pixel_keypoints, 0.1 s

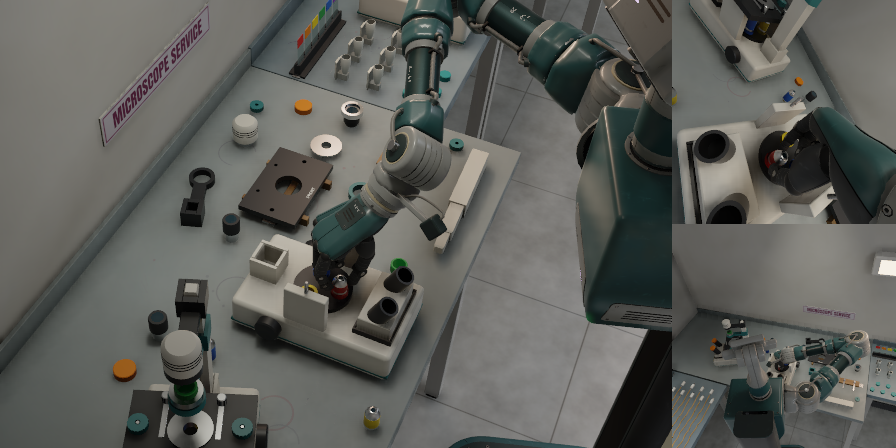R 6 81 1410, -5 69 73, -93 24 -29, 11, tips 17 29 124, 15 65 124, 7 45 69, -10 42 62, -22 40 56. Base. Camera 1186, 5 -68 -73

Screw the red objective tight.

R508498500514578501492588500t493499500i506502500m500500500r500500500l500500500 B500500500
